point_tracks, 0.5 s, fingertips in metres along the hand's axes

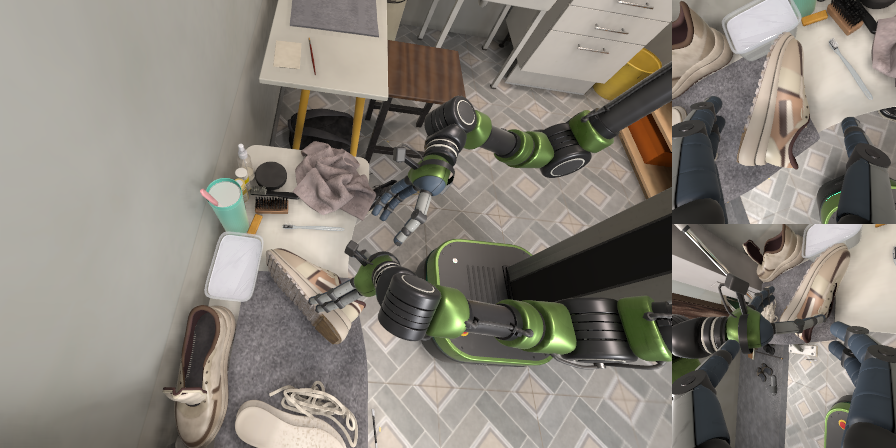R 106 -1 608, -58 77 26, -16 -42 89, 100, tips 0 -59 146, 12 58 147, -12 58 147. L 3 113 662, -62 18 76, 52 -64 57, 126, tips 0 75 145, 12 -74 147, -12 -74 147. Camera 1400, 12 -43 -90
0: (429.9, 172.6, 0.577)
1: (400.0, 236.5, 0.554)
2: (380.4, 210.7, 0.661)
3 thumb: (0.000, -0.059, 0.146)
4 index: (0.012, 0.058, 0.147)
5 middle: (-0.012, 0.058, 0.147)
10: (377.2, 273.1, 0.571)
11: (352.8, 252.4, 0.704)
12: (317.5, 303.0, 0.620)
13 thumb: (0.000, 0.075, 0.145)
14 index: (0.012, -0.074, 0.147)
15 middle: (-0.012, -0.074, 0.147)

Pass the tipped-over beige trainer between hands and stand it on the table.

0: (428.0, 175.4, 0.585)
1: (398.5, 238.6, 0.561)
2: (379.3, 212.7, 0.669)
10: (375.6, 274.2, 0.580)
11: (351.8, 253.6, 0.713)
12: (316.8, 303.6, 0.629)
